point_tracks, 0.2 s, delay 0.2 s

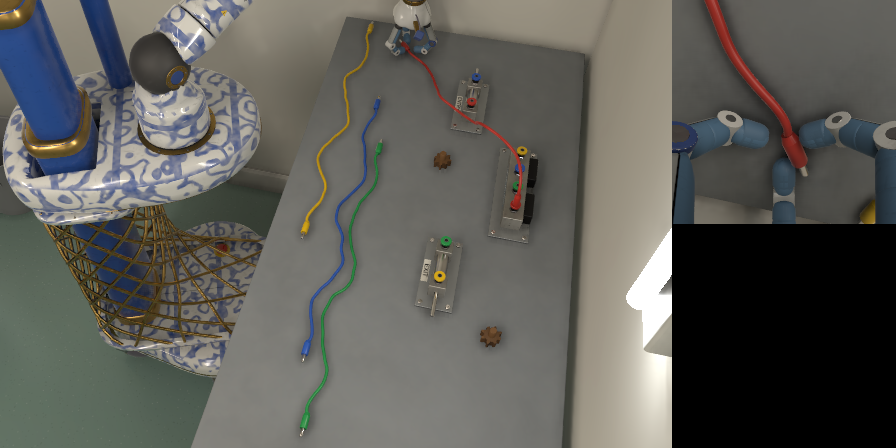R 178 -430 1744, 0 58 81, -91 -33 24, 26, tips 0 -21 132, 19 10 132, -18 10 132. Base. Camera 1174, 0 -58 -82
0: (411.7, 7.8, 1.647)
1: (416.2, 50.8, 1.739)
2: (398.6, 45.6, 1.750)
3: (0.000, -0.021, 0.132)
4: (0.019, 0.010, 0.132)
5: (-0.018, 0.010, 0.132)
base: (0.000, 0.000, 0.000)

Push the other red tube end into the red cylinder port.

0: (411.6, 8.4, 1.648)
1: (414.8, 51.0, 1.741)
2: (399.8, 46.6, 1.750)
3: (0.000, -0.016, 0.132)
4: (0.017, 0.011, 0.132)
5: (-0.017, 0.009, 0.132)
